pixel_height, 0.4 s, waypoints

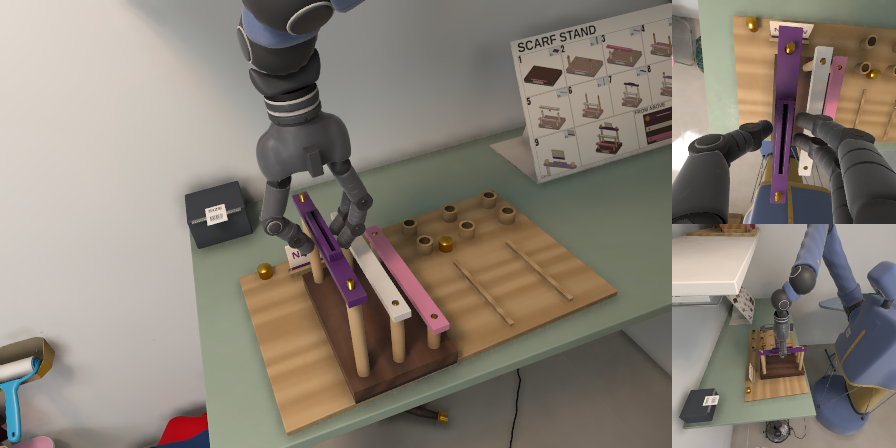R -67 394 480, 3 100 1, 94 -3 35, 28, tips 0 -26 176, 15 24 178, -15 24 178. Base. Camera 607, -8 62 78, 99 12 0

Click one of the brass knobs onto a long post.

R322233215500500500504t500499500i500502500m500504500 B500500500
